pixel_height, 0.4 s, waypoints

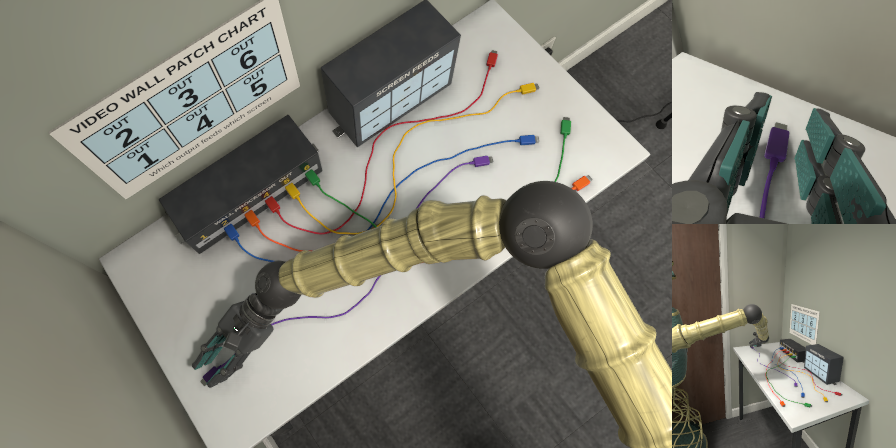R -328 1137 97, -63 51 -58, -68 0 73, 34. Base. Camera 1185, -7 94 32, 100 8 0

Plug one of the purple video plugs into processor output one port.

R214368030498499503501 B500500500
